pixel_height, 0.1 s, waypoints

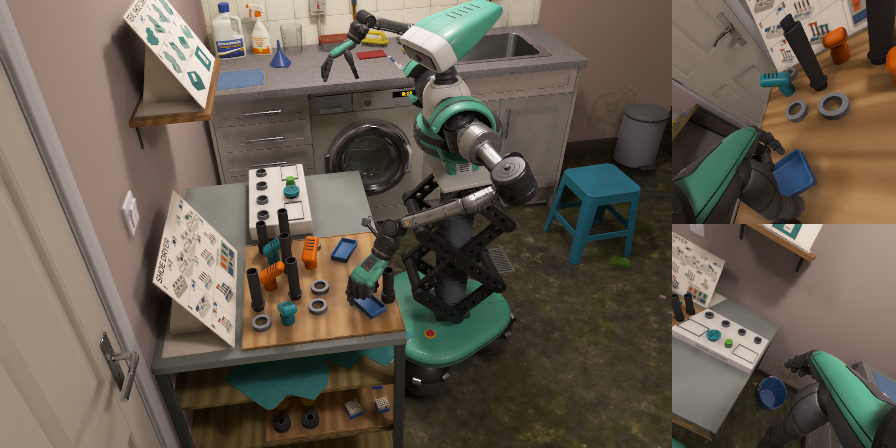R -25 758 1990, 1 98 -20, -100 -1 -10, 96, tips 15 -12 123, 21 106 124, 4 106 125, -13 107 122, -28 104 102. L 15 1082 1156, 0 100 0, 80 0 59, 44, tips 15 -6 125, 15 -87 125, 6 -43 74, -10 -40 66, -22 -39 60. Base. Camera 1118, -3 58 81, 100 6 0

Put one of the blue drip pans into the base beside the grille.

R340076359500500500500 L362296031500500500497t500498500i500503500m500500500r500500500l501500500 B501500500
